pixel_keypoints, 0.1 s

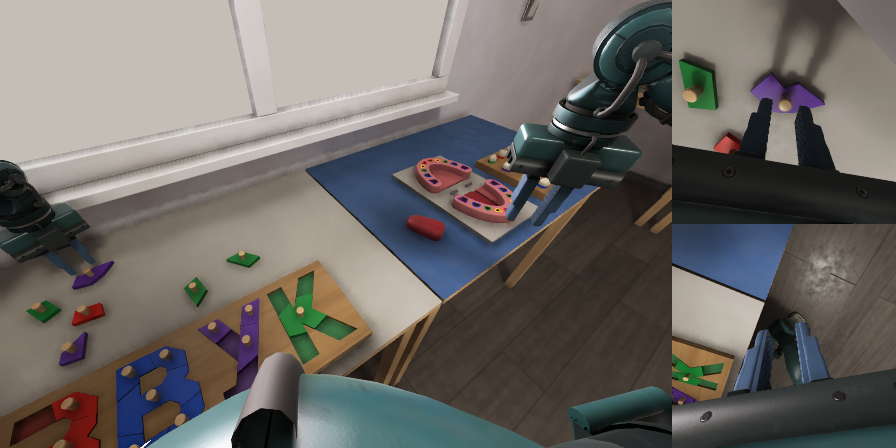R 282 -15 382, 0 72 69, 93 25 -26, 24. L -548 84 548, 0 74 68, 52 -58 63, 24. Base. Camera 488, 0 -73 -69

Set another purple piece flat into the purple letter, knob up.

R739367500671478500704488500 L202497507 B500500500
